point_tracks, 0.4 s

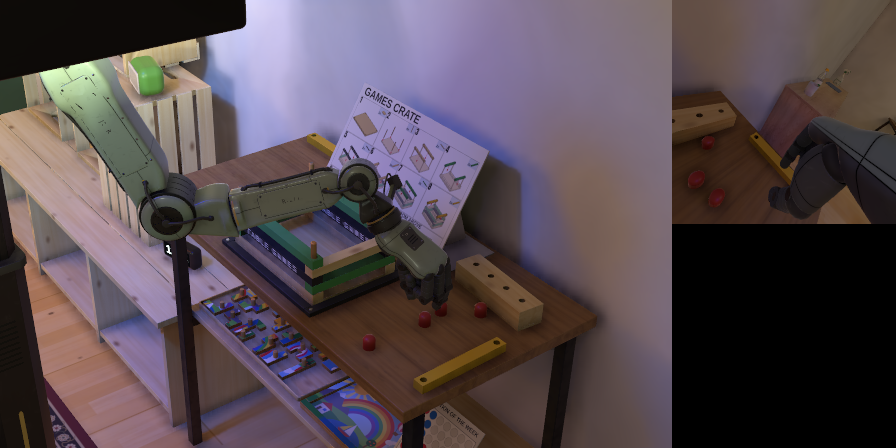R 164 135 2018, 5 80 59, 81 31 -50, 18, tips 19 30 148, 20 83 150, 8 52 89, -13 48 79. Base. Camera 1289, 0 -85 -52
0: (422.8, 244.5, 1.947)
1: (414.6, 292.2, 2.027)
2: (431.9, 299.2, 2.008)
3: (0.019, 0.030, 0.148)
4: (0.020, 0.083, 0.150)
5: (0.008, 0.052, 0.089)
6: (-0.013, 0.048, 0.079)
base: (0.000, 0.000, 0.000)

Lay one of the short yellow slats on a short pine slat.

0: (449.9, 283.9, 1.929)
1: (446.5, 328.6, 2.014)
2: (461.3, 338.2, 1.989)
3: (0.019, 0.030, 0.149)
4: (0.020, 0.082, 0.150)
6: (-0.013, 0.049, 0.079)
